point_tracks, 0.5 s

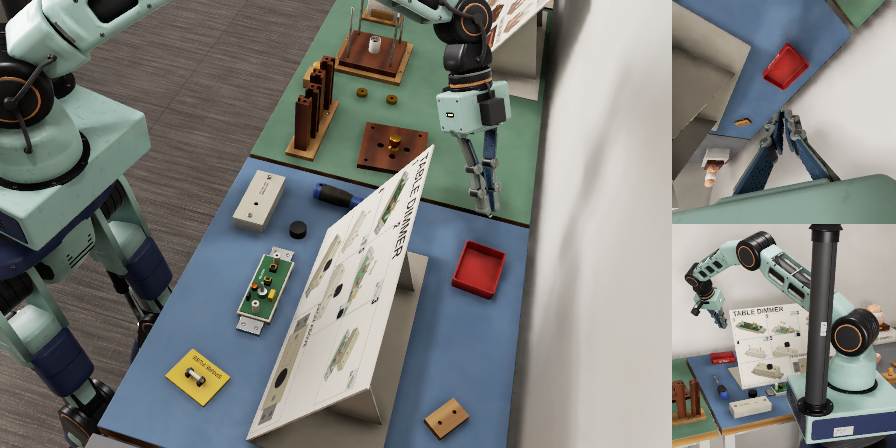R 242 -38 1012, 20 93 31, 85 -33 41, 5. Base. Camera 1750, 7 -65 -76
0: (475.8, 126.4, 0.974)
1: (479.7, 201.8, 1.006)
2: (491.4, 197.0, 1.017)
base: (0.000, 0.000, 0.000)

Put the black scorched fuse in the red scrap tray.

0: (471.7, 185.3, 1.055)
1: (479.8, 251.9, 1.090)
2: (488.3, 247.4, 1.098)
